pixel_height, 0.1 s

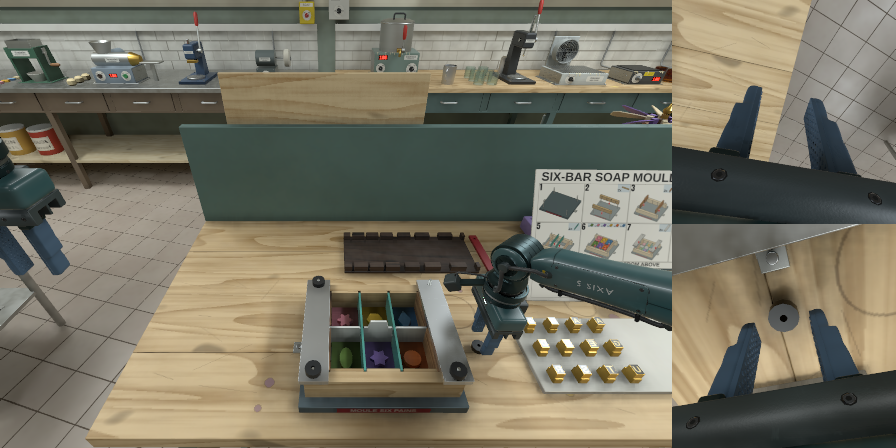R 286 554 386, 0 100 0, 1 0 100, 41. L -371 279 302, 0 100 0, -100 0 0, 36. Base. Head 0 36. Camera 594, 0 59 81, 100 0 0

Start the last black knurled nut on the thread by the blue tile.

R481337038500497500501 B500500500
